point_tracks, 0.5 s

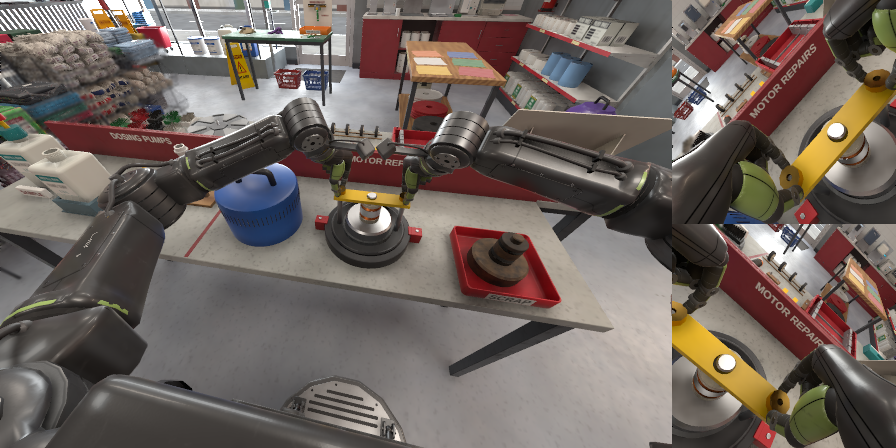R 172 -72 551, 0 67 74, 5 -74 67, 11, tips 16 28 124, 15 64 125, 7 45 62, -10 43 56, -22 42 51. L 9 -94 571, 0 68 74, -44 66 -61, 11, tips 19 -28 124, 16 -65 125, 7 -45 63, -10 -43 56, -22 -42 51. Base. Camera 521, 0 -67 -74
0: (418.7, 149.3, 0.462)
1: (406.1, 198.1, 0.541)
2: (404.1, 189.8, 0.562)
3: (0.016, 0.028, 0.124)
4: (0.015, 0.064, 0.125)
5: (0.007, 0.045, 0.062)
6: (-0.010, 0.043, 0.056)
7: (-0.022, 0.042, 0.051)
10: (339.4, 141.9, 0.483)
11: (336.0, 189.8, 0.562)
12: (341.3, 182.9, 0.581)
13: (0.019, -0.028, 0.124)
14: (0.016, -0.065, 0.125)
15: (0.007, -0.045, 0.063)
16: (-0.010, -0.043, 0.056)
17: (-0.022, -0.042, 0.051)
base: (0.000, 0.000, 0.000)

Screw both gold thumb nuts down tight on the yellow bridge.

0: (418.9, 148.8, 0.461)
1: (405.0, 196.2, 0.544)
2: (405.3, 191.0, 0.557)
3: (0.023, 0.059, 0.111)
4: (0.021, 0.034, 0.112)
10: (338.9, 141.2, 0.483)
11: (335.8, 187.7, 0.566)
12: (340.5, 183.8, 0.577)
13: (0.012, -0.060, 0.110)
14: (0.021, -0.031, 0.109)
16: (-0.011, -0.043, 0.055)
17: (-0.021, -0.041, 0.052)
